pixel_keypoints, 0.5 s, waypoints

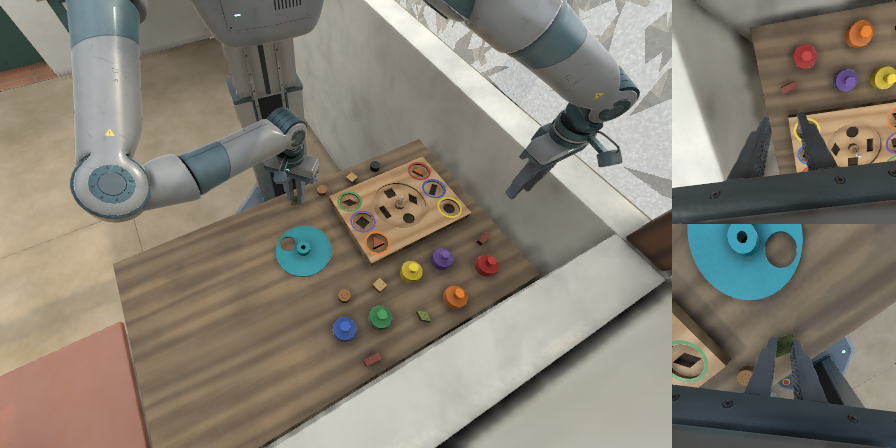R -114 -76 912, -3 50 87, -95 -28 13, 20. L 426 -82 743, -2 49 87, -88 40 -25, 38. Base. Camera 804, 3 -50 -87

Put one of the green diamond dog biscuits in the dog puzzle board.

R515413490514460487509448496 L714393501673453501690439501 B499499500
